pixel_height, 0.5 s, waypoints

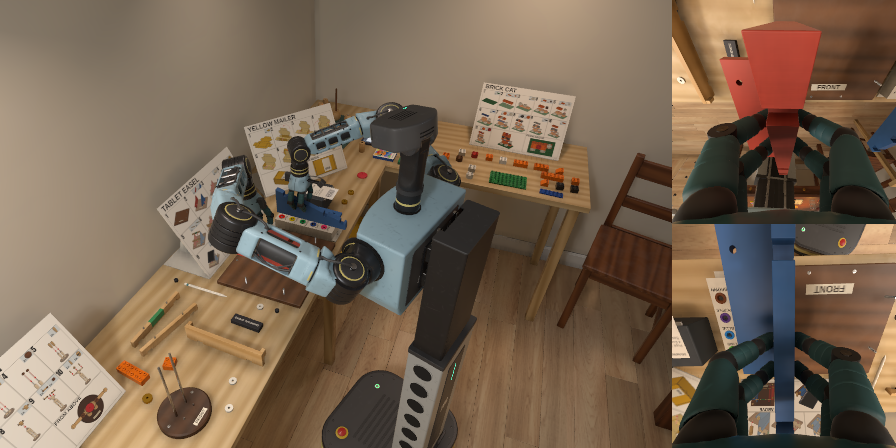R -107 1010 1328, 0 100 0, -36 0 -93, 11, tips 19 -13 130, 19 14 131, -19 14 131, -19 -13 130. L -209 944 1102, 25 96 -11, 37 1 93, 11, tips 19 13 130, 19 -14 131, -19 -14 131, -19 13 131. Base. Camera 1212, 1 64 77, 100 -1 0

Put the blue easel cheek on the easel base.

R300204203500500500489t500526486i500459468m500459469r500540470 L260253118499498500489t500475487i500542467m500542467r500459469 B500500500
